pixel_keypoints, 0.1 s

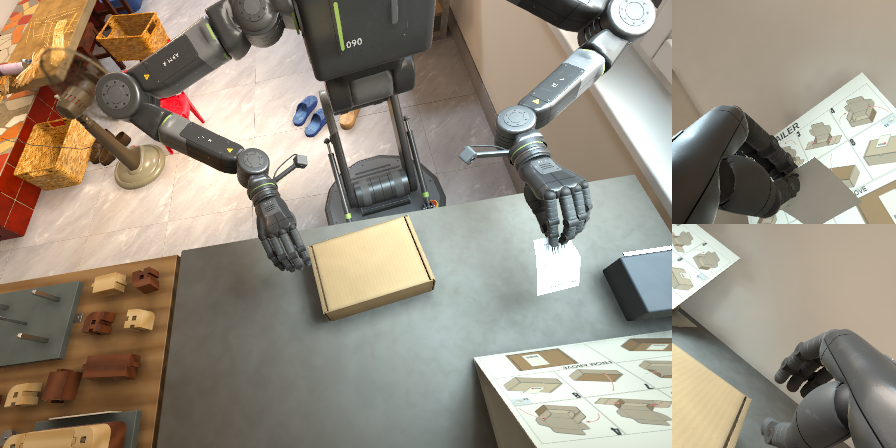R -70 69 736, 40 86 32, 19 27 -95, 35, tips 15 22 124, 21 72 125, 4 72 125, -13 72 121, -28 74 109. L 371 23 600, 24 97 10, 5 -12 99, 0, tips 15 -40 124, 20 -51 126, 4 -51 126, -12 -46 121, -28 -49 109. Base. Camera 802, -17 -46 -87

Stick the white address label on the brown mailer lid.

R440473500464540504467556496t500500500i500500500m500500500r500500500l500500500 L665423517676523517682526517t501489496i500508496m500504498r500500500l500500500 B500500500
